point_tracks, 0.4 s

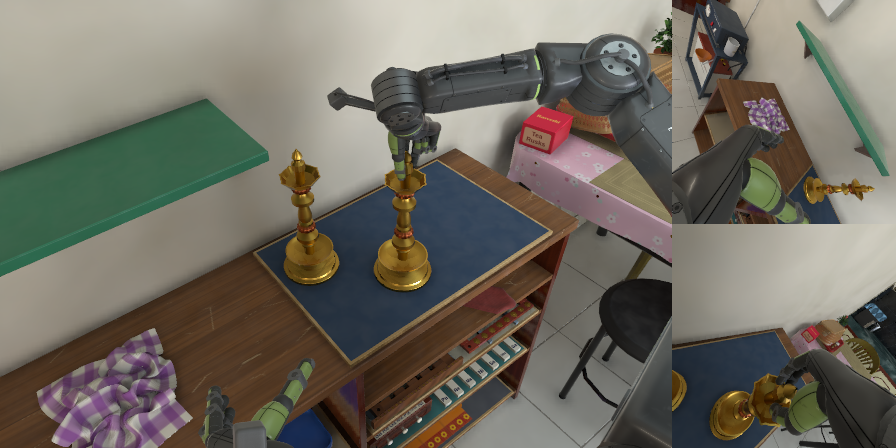R 126 -104 942, 7 75 66, 38 -63 68, 25, tips 16 27 124, 24 67 125, 6 67 125, -10 43 56, -22 42 51. L -85 178 577, 8 -47 88, 88 -38 -28, 96, tips 15 12 123, 21 -106 124, 4 -106 125, -13 -107 122, -28 -104 102. Base. Camera 841, -6 -75 -66
0: (405.6, 106.8, 0.863)
1: (400.5, 173.0, 0.927)
2: (407.8, 159.1, 0.957)
3: (0.016, 0.027, 0.124)
4: (0.024, 0.067, 0.125)
5: (0.006, 0.067, 0.125)
6: (-0.010, 0.043, 0.056)
7: (-0.022, 0.042, 0.051)
10: (231.2, 480.9, 0.471)
11: (303.9, 367.6, 0.560)
12: (216.2, 397.7, 0.593)
13: (0.015, 0.012, 0.123)
14: (0.021, -0.106, 0.124)
15: (0.004, -0.106, 0.125)
16: (-0.013, -0.107, 0.122)
17: (-0.028, -0.104, 0.102)
base: (0.000, 0.000, 0.000)

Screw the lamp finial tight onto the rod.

0: (407.0, 105.9, 0.862)
1: (412.3, 171.8, 0.924)
2: (398.6, 158.8, 0.957)
3: (0.015, 0.025, 0.124)
5: (0.006, 0.068, 0.125)
6: (-0.010, 0.041, 0.062)
7: (-0.021, 0.039, 0.056)
10: (232.1, 480.5, 0.471)
11: (304.7, 367.2, 0.560)
12: (216.7, 397.4, 0.593)
